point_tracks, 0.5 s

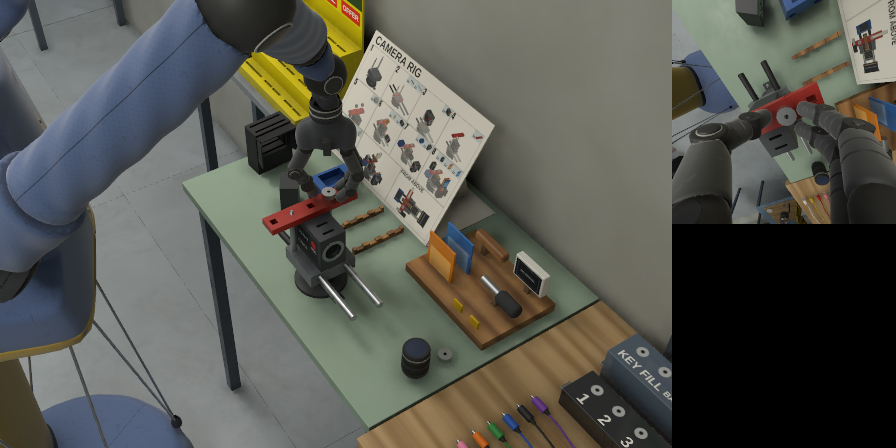R -18 -70 1691, 0 72 70, 100 -4 3, 31, tips 0 -28 176, 15 26 178, -15 26 178. Base. Camera 1342, -1 -71 -70
0: (325.2, 138.7, 1.607)
1: (312.7, 187.6, 1.690)
2: (339.1, 186.7, 1.692)
3: (0.000, -0.028, 0.176)
4: (0.015, 0.026, 0.178)
5: (-0.015, 0.026, 0.178)
base: (0.000, 0.000, 0.000)

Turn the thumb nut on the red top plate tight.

0: (325.3, 140.1, 1.610)
1: (320.3, 188.0, 1.695)
2: (332.4, 188.2, 1.694)
3: (0.000, -0.020, 0.176)
4: (0.015, 0.016, 0.178)
5: (-0.015, 0.016, 0.178)
